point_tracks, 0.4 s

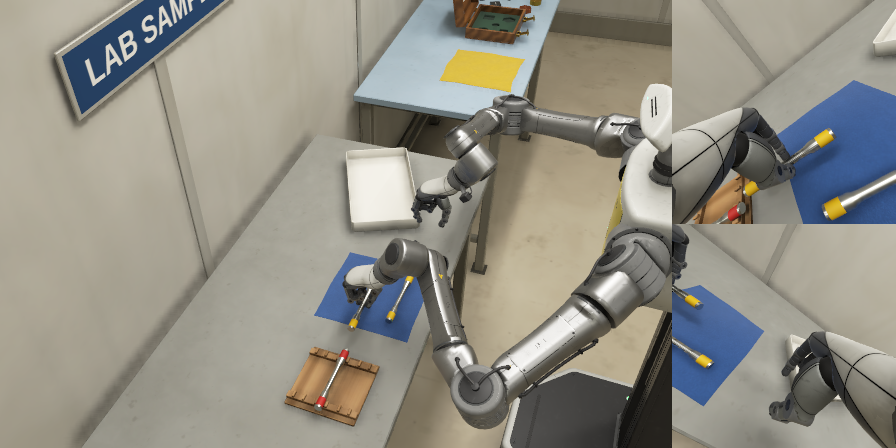R 254 -9 1807, 5 75 66, -92 -22 33, 27, tips 14 21 134, 16 81 135, 7 47 80, -11 43 71. L 68 192 1661, 4 75 66, 92 22 -32, 0, tips 17 -39 134, 17 -63 135, 7 -48 68, -11 -47 60. Base. Camera 1305, -5 -75 -66
0: (431.3, 184.4, 1.729)
1: (437.8, 221.6, 1.800)
2: (421.0, 217.7, 1.815)
3: (0.014, 0.021, 0.134)
4: (0.016, 0.081, 0.135)
5: (0.007, 0.047, 0.080)
6: (-0.011, 0.043, 0.071)
10: (361.6, 266.4, 1.582)
11: (366.2, 301.9, 1.657)
12: (358.6, 299.8, 1.664)
13: (0.017, -0.039, 0.134)
14: (0.017, -0.063, 0.135)
15: (0.007, -0.048, 0.068)
16: (-0.011, -0.047, 0.060)
base: (0.000, 0.000, 0.000)

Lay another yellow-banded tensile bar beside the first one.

0: (431.3, 184.4, 1.729)
1: (437.9, 221.6, 1.800)
2: (420.9, 217.7, 1.815)
3: (0.013, 0.021, 0.134)
4: (0.017, 0.081, 0.135)
5: (0.007, 0.047, 0.081)
6: (-0.011, 0.043, 0.072)
10: (378.2, 254.5, 1.636)
11: (382.0, 289.4, 1.712)
12: (374.7, 287.4, 1.718)
13: (0.017, -0.053, 0.129)
14: (0.019, -0.051, 0.131)
